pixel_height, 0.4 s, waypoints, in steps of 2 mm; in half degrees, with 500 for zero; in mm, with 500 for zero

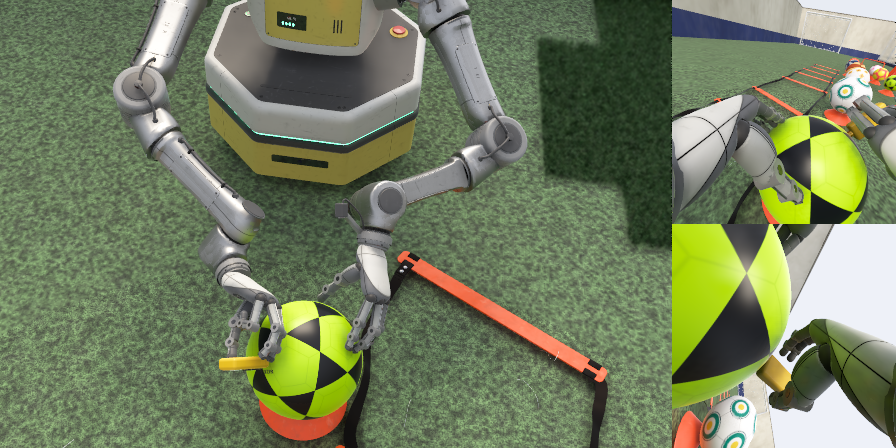R -93 1139 669, -13 26 -96, 78 -56 -26, 61, tips 12 12 134, 25 89 135, 7 89 135, -11 44 68. L 56 1166 758, -59 70 -39, -50 6 87, 104, tips 9 11 132, 25 -113 135, 7 -115 135, -11 -108 131. Camera 1405, 4 76 65, 100 -5 0

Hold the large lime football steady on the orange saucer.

R246328145500500500509t499496500i500504500m500506499r500500503 L341312126t500500500i500500500m500501500r500500500
